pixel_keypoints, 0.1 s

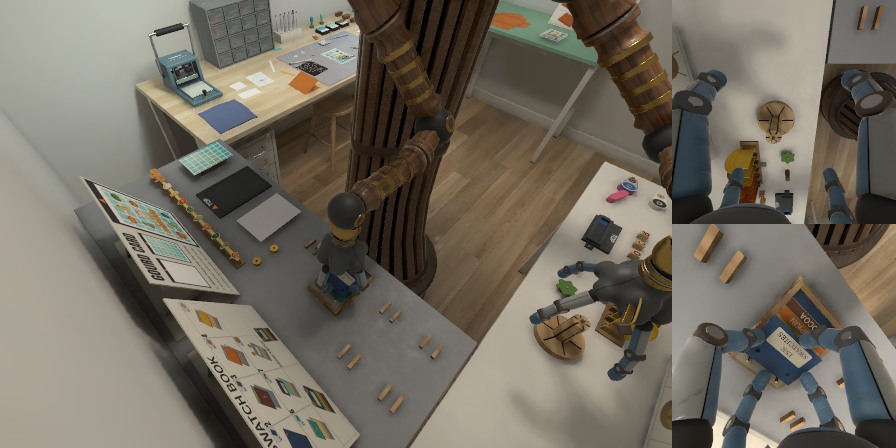R 13 149 917, -3 63 78, 71 56 -42, 79, tips 0 -50 179, 43 0 177, 0 49 178, -43 0 177. L 536 201 687, -3 62 78, -100 -1 -3, 195, tips 0 110 179, 110 0 179, 0 -110 179, -110 0 179. Base. Camera 859, 3 -62 -78

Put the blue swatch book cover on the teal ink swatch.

R504543498492564495513592501t500504499i500500500m500494498r500500500 L791600500700639500798639500 B500500500
